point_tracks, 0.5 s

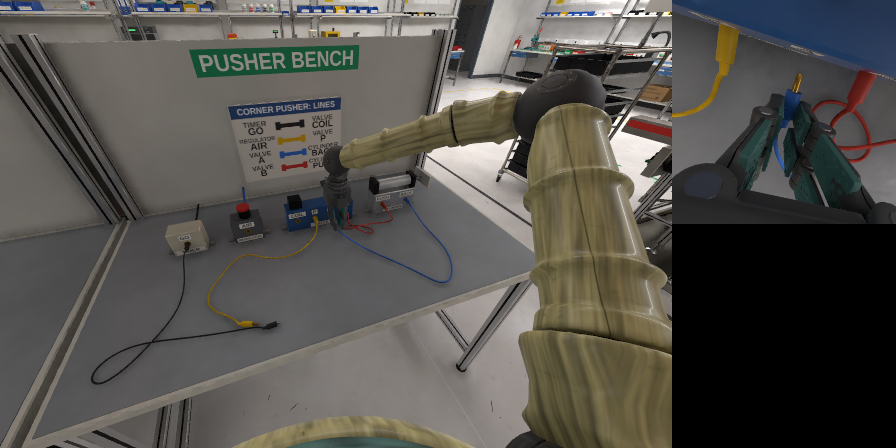R 4 -6 885, 0 78 63, 95 -20 25, 12. Base. Camera 1426, 0 -78 -63
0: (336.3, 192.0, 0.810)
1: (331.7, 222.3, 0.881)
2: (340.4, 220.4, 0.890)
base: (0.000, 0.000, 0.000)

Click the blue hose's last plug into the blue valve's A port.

0: (334.8, 191.4, 0.813)
1: (331.9, 221.1, 0.886)
2: (337.4, 220.0, 0.891)
base: (0.000, 0.000, 0.001)
